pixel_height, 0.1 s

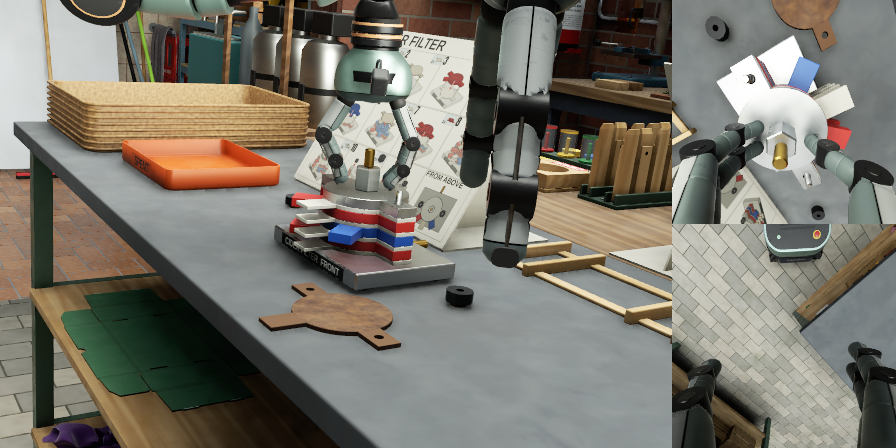R 88 87 400, 0 100 0, 15 0 99, 126, tips 0 -75 146, 12 74 147, -12 74 147. L 54 205 985, 2 100 0, -100 2 1, 41, tips 0 30 145, 12 -28 147, -12 -29 147. Base. Camera 317, 2 27 96, 100 -9 0

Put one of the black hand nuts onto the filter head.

R499190230500500500500i500500500m500500500 L368155133500498500501t500500500i500499500m500499500 B500500500
